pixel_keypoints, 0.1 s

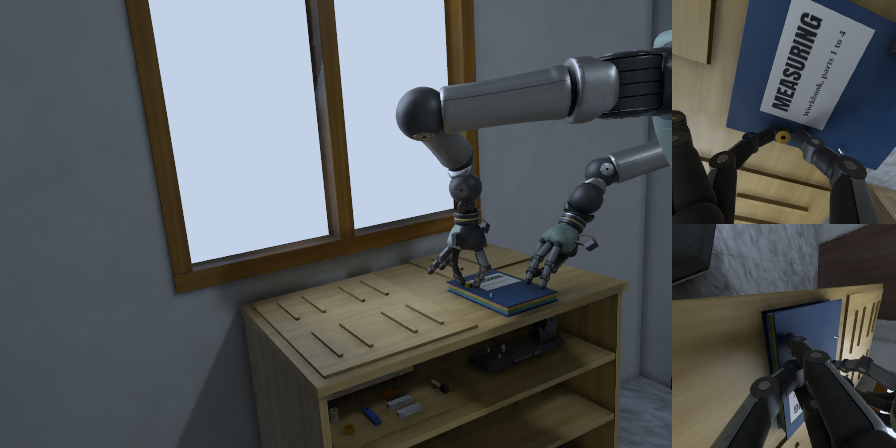R 499 136 1265, -52 85 -10, -73 -51 -45, 0, tips 0 27 135, 23 9 155, 0 34 155, -23 8 155. L 331 140 1288, 9 97 22, 65 11 -76, 21, tips 0 21 145, 23 -102 129, 0 -18 147, -23 -103 129. Base. Camera 495, -10 -97 -22

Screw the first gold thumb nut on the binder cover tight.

R725524501705590502701584502t500505496i500489497m500488499r500491497 L629513500637585502625581498t500500500i500500500m500500500r500499500 B500500500
